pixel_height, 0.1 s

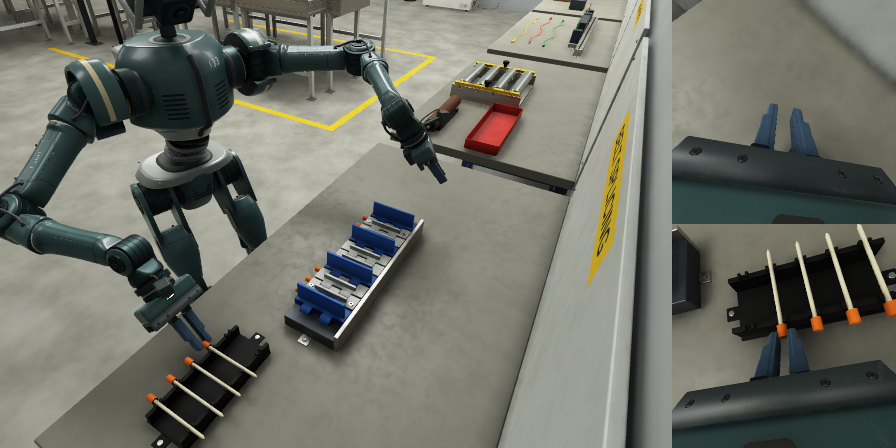R -252 671 475, 56 76 -35, -53 0 -85, 11. L 278 559 905, 61 79 -3, -4 -1 -100, 18. Base. Camera 707, 1 62 78, 100 -1 0

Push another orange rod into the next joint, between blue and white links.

R199337046500500500489 L440175149 B500500500
